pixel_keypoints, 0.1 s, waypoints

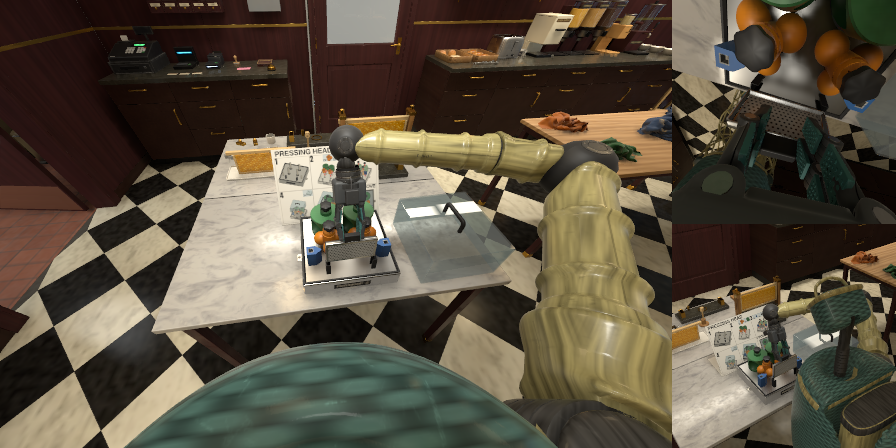R 40 19 631, 6 92 40, 99 -11 11, 43. Base. Camera 694, 0 -68 -73

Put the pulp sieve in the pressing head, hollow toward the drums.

R514454518506516518524512517 B500500500
